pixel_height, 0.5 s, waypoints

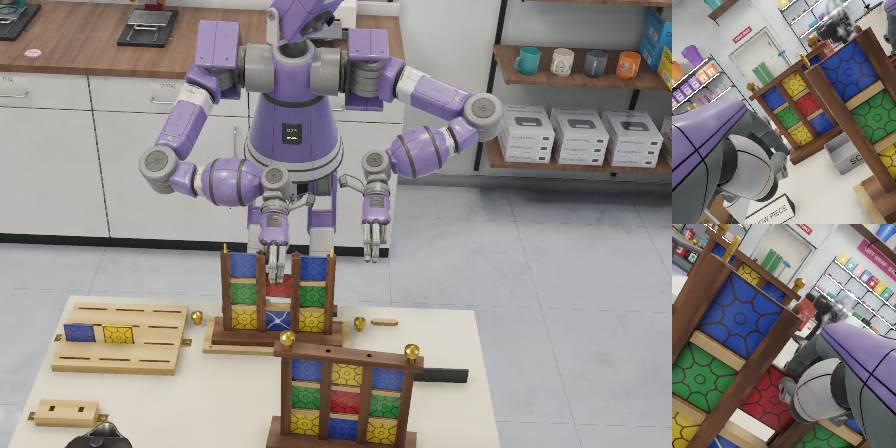R -77 1192 1465, -1 90 -45, -1 -45 -90, 0, tips 20 66 112, 21 77 126, 5 77 126, -10 38 59. L 130 1181 1542, 0 88 -48, 0 48 88, 5, tips 20 -66 110, 21 -87 125, 4 -87 125, -10 -38 59. Base. Camera 1367, 3 58 81, 100 -5 0

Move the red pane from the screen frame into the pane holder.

R270222321500500500500t502504498i499492499m500496499r500500500 L295274128507500499501t500500500i500499500m500500500r500500500 B500500500
